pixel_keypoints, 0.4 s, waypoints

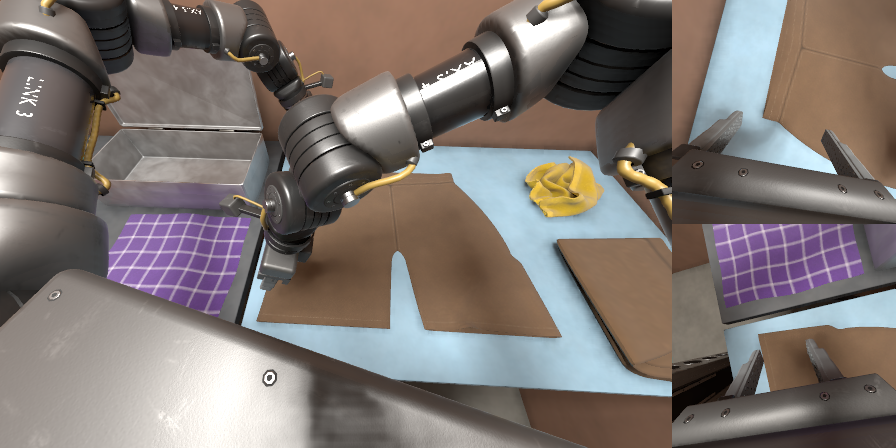R -120 80 449, -39 52 76, 6 -81 58, 60. L -37 -218 662, 44 54 72, -6 81 -58, 110. Base. Head 17 54. Camera 1395, 0 -58 -81

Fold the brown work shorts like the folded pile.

R453536584 L464343553 B500500500 E500500
